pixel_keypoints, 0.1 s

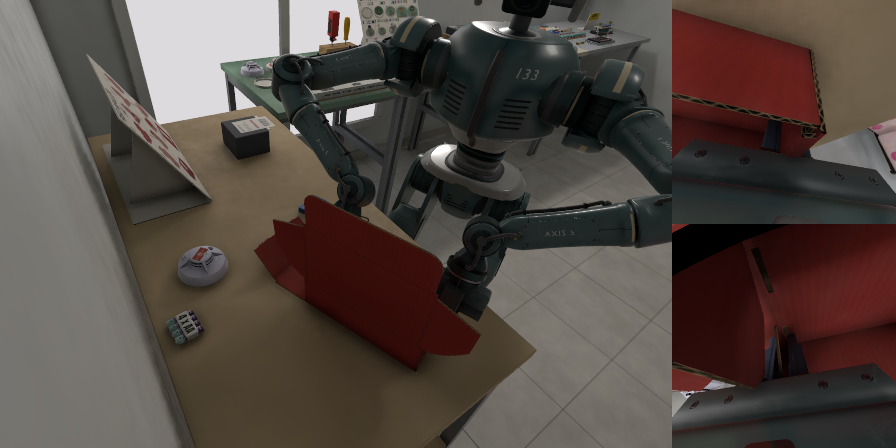R -40 122 768, -39 90 21, 80 44 -41, 12. L 185 206 696, -31 89 33, 83 42 -38, 9. Base. Camera 620, 8 -75 -66

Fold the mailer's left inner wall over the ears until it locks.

R510492498479562502500580492 L622585507602670508590659505 B500500500
